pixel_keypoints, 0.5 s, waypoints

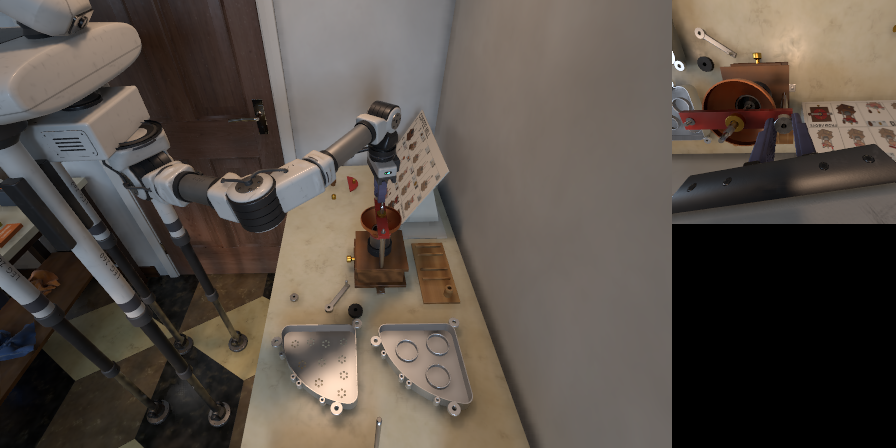R 121 -81 910, 5 75 66, -18 -64 74, 23. Base. Camera 786, -5 -74 -67

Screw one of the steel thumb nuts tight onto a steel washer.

R544398500542459510543453490 B500500500
